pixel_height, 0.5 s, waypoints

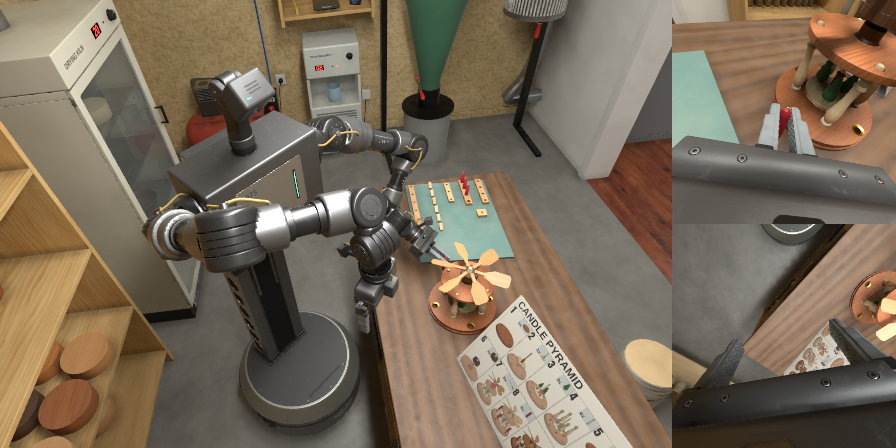R 28 798 530, 0 100 0, 48 0 87, 110. L 288 1137 933, 74 45 -51, -57 1 -82, 13. Base. Camera 1219, -6 71 71, 100 8 0

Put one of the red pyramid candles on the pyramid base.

R375305421 L455269080500500500488 B500500500
